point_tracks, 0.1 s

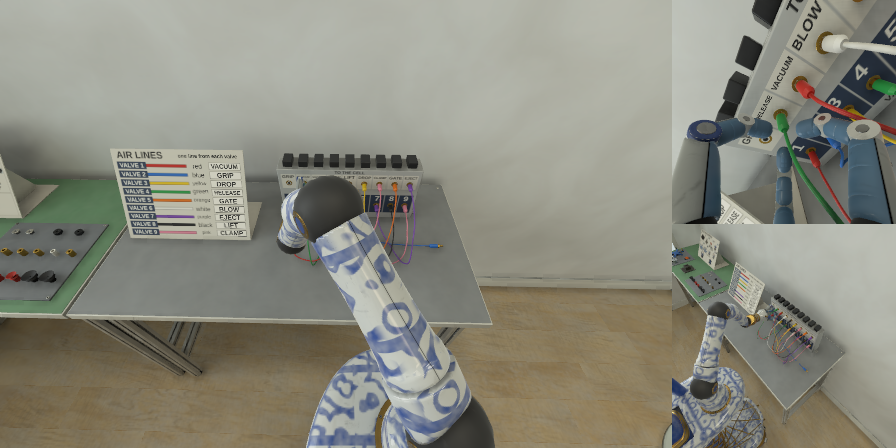R -108 -108 883, 1 -59 81, -2 81 59, 30, tips 0 -22 133, 20 11 133, -20 12 133. Base. Head 0 48. Camera 1595, 0 -67 -74
0: (297.2, 209.8, 0.786)
1: (301.2, 182.5, 0.869)
2: (302.1, 196.1, 0.898)
3: (0.000, -0.022, 0.133)
4: (0.020, 0.011, 0.133)
5: (-0.020, 0.012, 0.133)
base: (0.000, 0.000, 0.000)
head: (0.000, 0.836)

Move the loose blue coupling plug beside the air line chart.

0: (296.7, 209.2, 0.752)
1: (300.9, 181.5, 0.836)
2: (301.9, 195.1, 0.864)
4: (0.019, 0.011, 0.133)
5: (-0.019, 0.011, 0.133)
